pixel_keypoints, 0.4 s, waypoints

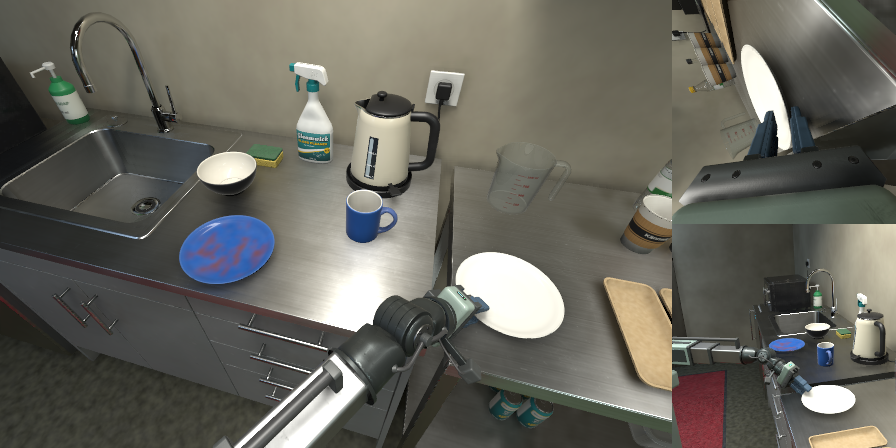R 256 160 616, 74 8 66, -45 79 41, 22. Camera 556, 0 -72 -69

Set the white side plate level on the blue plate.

R605634506642618513635630498
